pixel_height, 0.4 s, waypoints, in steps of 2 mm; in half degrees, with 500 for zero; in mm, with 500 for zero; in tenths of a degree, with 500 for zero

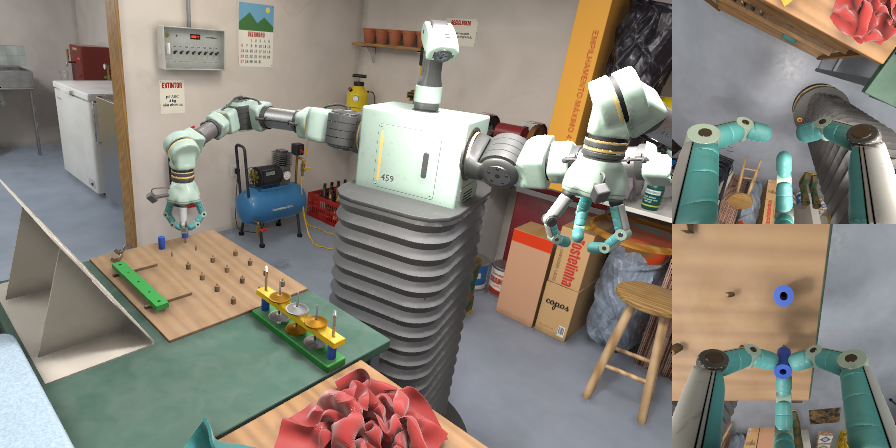R -386 545 1262, 0 100 0, -23 0 97, 13, tips 0 -16 132, 12 7 132, -13 7 132. L 422 291 727, 1 100 0, -99 0 -11, 31, tips 0 23 132, 20 -12 133, -20 -12 133. Base. Camera 1410, 3 36 93, 100 -8 0

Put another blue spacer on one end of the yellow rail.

R194217464500500500487t500502499i496498497m504498497 L576245559500500500501t500500500i500500500m500500500 B500500500
